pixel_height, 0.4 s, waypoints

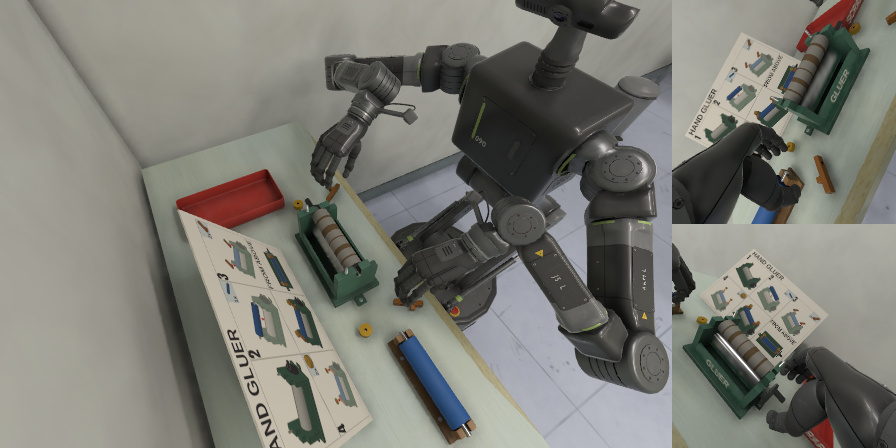R 15 528 505, -17 96 -22, -64 -27 -72, 55, tips 15 13 124, 21 82 125, 4 83 125, -12 84 121, -27 86 109. L 183 580 251, -9 96 -27, 99 11 7, 52, tips 15 -15 124, 21 -81 125, 4 -83 125, -13 -84 121, -28 -86 109. Base. Camera 681, 2 82 58, 100 -2 0

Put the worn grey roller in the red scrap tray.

R342200171461510476503t500497500i500500500m500499500r500501500 L425303109524492508506t500505500i500498500m500501500r500500500l500500500 B500500500
